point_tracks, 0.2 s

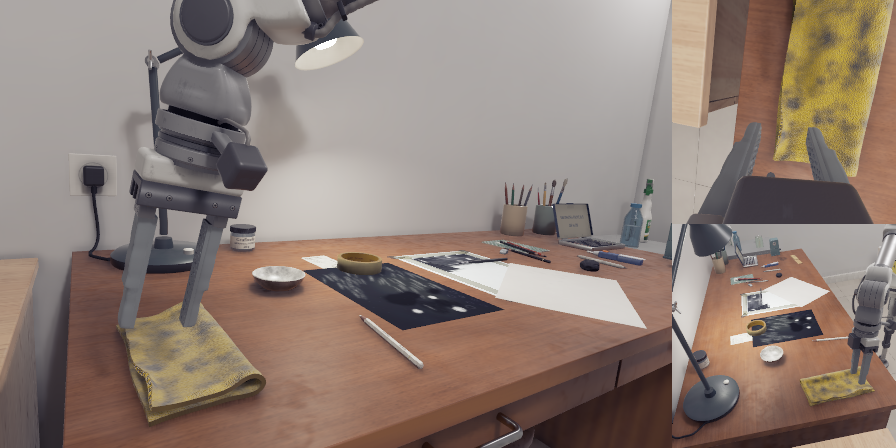R -156 78 370, -28 94 18, 79 12 60, 40. Camera 220, 7 -98 -16
0: (189.1, 180.5, 0.348)
1: (122.0, 310.6, 0.352)
2: (192.9, 310.5, 0.388)

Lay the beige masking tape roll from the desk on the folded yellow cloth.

0: (233.5, 177.2, 0.394)
1: (175.7, 291.9, 0.401)
2: (235.1, 293.1, 0.435)
